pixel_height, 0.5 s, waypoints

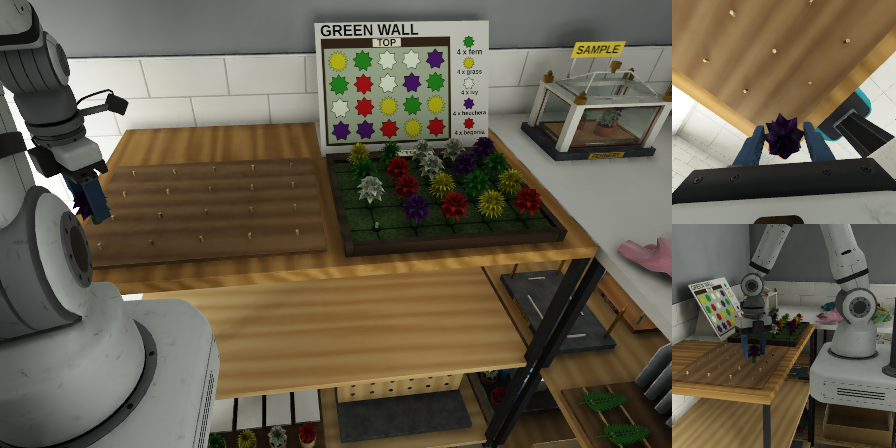R -386 398 543, -1 100 1, 79 1 -61, 51. Base. Camera 499, 1 62 78, 100 -2 0

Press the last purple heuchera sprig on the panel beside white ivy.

R157181140500500499489
